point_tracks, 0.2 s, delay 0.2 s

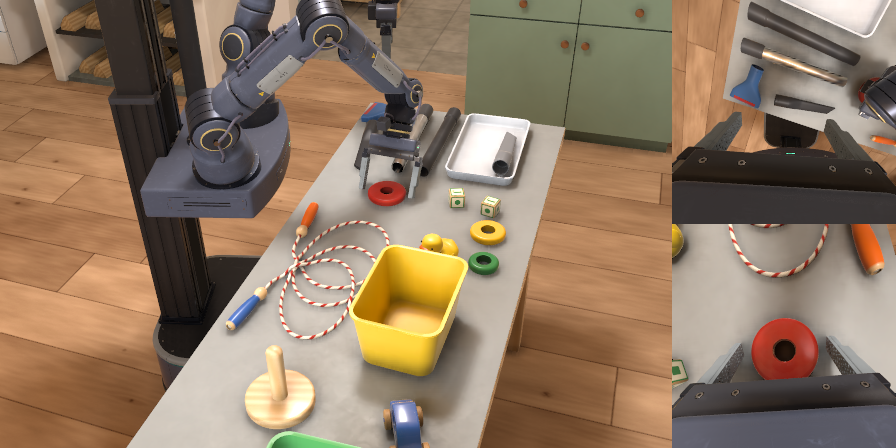R 118 -82 1791, -16 98 11, -92 -19 34, 110. L 125 -429 1881, 5 81 59, -9 59 -80, 110. Base. Camera 1778, -5 -81 -59
0: (394.9, 136.2, 1.778)
1: (412.7, 192.5, 1.769)
2: (359.9, 182.6, 1.813)
10: (386.0, -1.0, 1.811)
11: (385.3, 58.3, 1.829)
12: (387.4, 36.5, 1.933)
base: (0.000, 0.000, 0.000)

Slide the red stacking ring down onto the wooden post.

0: (394.9, 138.1, 1.781)
1: (406.3, 193.1, 1.778)
2: (366.2, 185.6, 1.812)
10: (385.8, -1.0, 1.811)
11: (385.3, 58.3, 1.829)
12: (387.3, 36.5, 1.933)
